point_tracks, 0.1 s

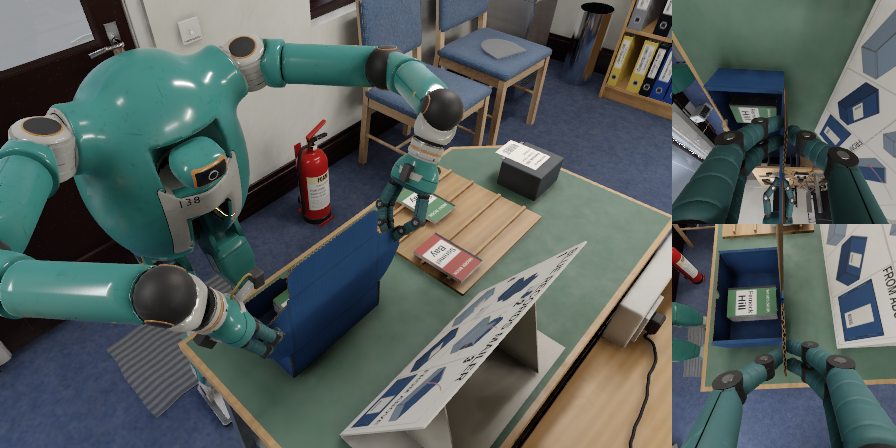R -111 173 785, 38 38 84, 70 47 -53, 0, tips 0 -8 147, 12 9 148, -12 9 148. L 107 12 933, -31 89 34, 71 46 -54, 0, tips 0 10 146, 12 -7 148, -12 -7 147. Base. Camera 847, -4 -73 -69
0: (220.6, 316.0, 0.683)
1: (260.6, 329.0, 0.790)
2: (268.6, 336.5, 0.779)
3: (0.000, -0.008, 0.147)
4: (0.012, 0.009, 0.148)
5: (-0.012, 0.009, 0.148)
10: (416.2, 170.4, 0.892)
11: (396.6, 232.0, 0.928)
12: (388.3, 227.0, 0.938)
13: (0.000, 0.010, 0.146)
14: (0.012, -0.007, 0.148)
15: (-0.012, -0.007, 0.147)
base: (0.000, 0.000, 0.000)

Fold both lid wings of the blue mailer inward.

0: (218.3, 312.1, 0.688)
1: (259.1, 326.3, 0.793)
2: (266.1, 334.7, 0.782)
3: (0.000, -0.002, 0.143)
4: (0.012, 0.005, 0.145)
5: (-0.012, 0.005, 0.145)
10: (412.8, 169.0, 0.895)
11: (394.7, 230.8, 0.931)
12: (385.9, 226.1, 0.940)
13: (0.000, 0.005, 0.143)
14: (0.012, -0.002, 0.145)
15: (-0.012, -0.002, 0.145)
